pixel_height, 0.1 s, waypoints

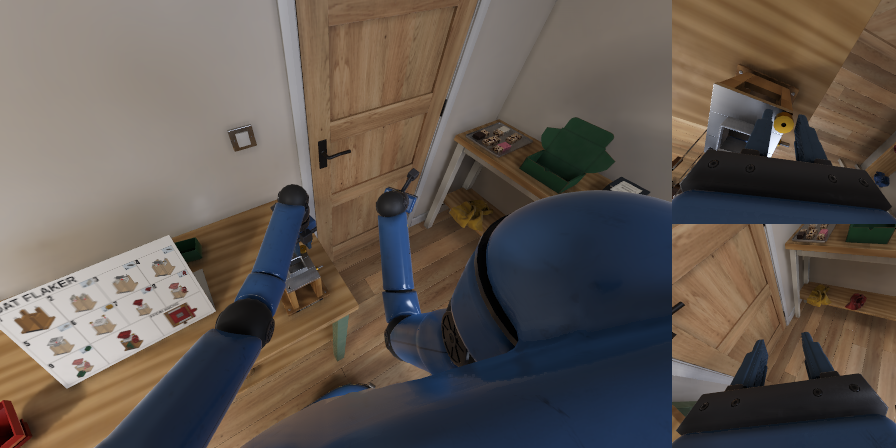R 231 618 621, 39 57 72, 88 0 -47, 49. L -109 694 462, 0 100 0, 75 0 66, 33. Base. Camera 864, 0 78 63, 100 0 0

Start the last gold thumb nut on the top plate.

R399184271500500500500 L298242204500500500500 B500501500
